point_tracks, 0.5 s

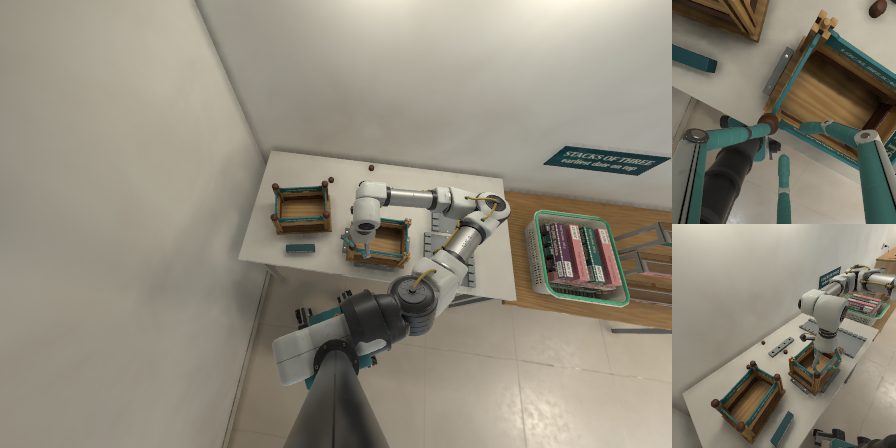R 92 86 995, 2 38 92, 99 13 -7, 44, tips 0 -27 198, 25 15 199, -25 14 200. Base. Camera 1134, 0 -38 -92
0: (360.9, 234.6, 0.885)
1: (350.4, 243.9, 0.998)
2: (366.6, 246.2, 0.993)
3: (0.000, -0.027, 0.198)
4: (0.025, 0.015, 0.199)
5: (-0.025, 0.014, 0.200)
base: (0.000, 0.000, 0.000)

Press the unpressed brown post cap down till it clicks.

0: (361.0, 234.8, 0.888)
1: (350.4, 244.2, 1.002)
2: (367.4, 246.5, 0.996)
3: (0.000, -0.032, 0.201)
5: (-0.025, 0.014, 0.199)
